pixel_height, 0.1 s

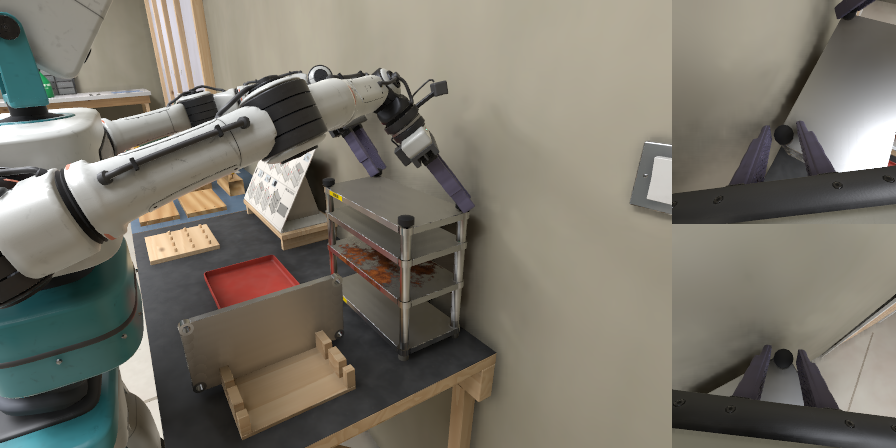R 231 264 727, 61 79 -9, -15 0 -99, 39. L 89 265 992, 51 82 -26, -45 -1 -89, 39. Base. Camera 582, -2 38 92, 100 5 0

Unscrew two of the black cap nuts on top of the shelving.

R463199318500500500461 L376167318501500500461 B500500500
